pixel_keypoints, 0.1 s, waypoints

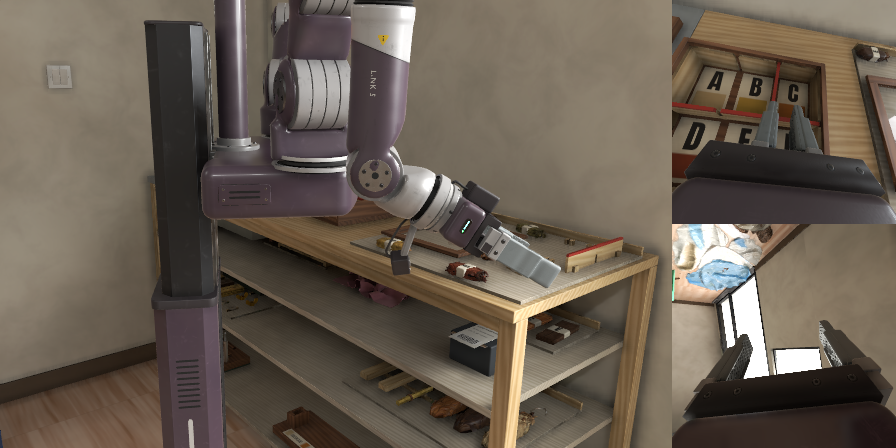R 237 44 730, 86 49 14, -3 -23 97, 94. L 57 -124 1818, 63 49 60, 58 21 -79, 20. Base. Camera 1277, 1 -97 -25

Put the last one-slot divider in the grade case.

R610480500709574500676533500 L529394473557437465548432471
